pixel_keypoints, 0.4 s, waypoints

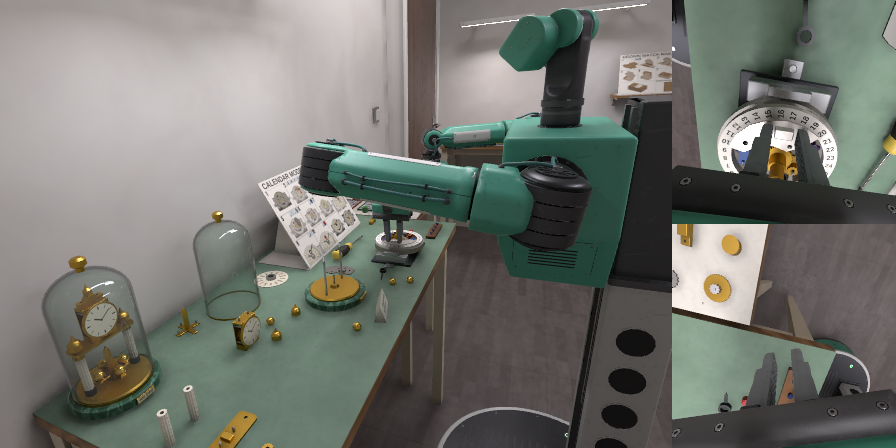R 363 -116 1506, 7 94 34, 100 -6 -3, 16. L 178 44 1209, 12 89 43, -90 -8 43, 25. Base. Camera 1383, -7 -94 -34

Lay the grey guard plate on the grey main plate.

R594407500589454500598453500 L552452487548506488562508488 B499500500
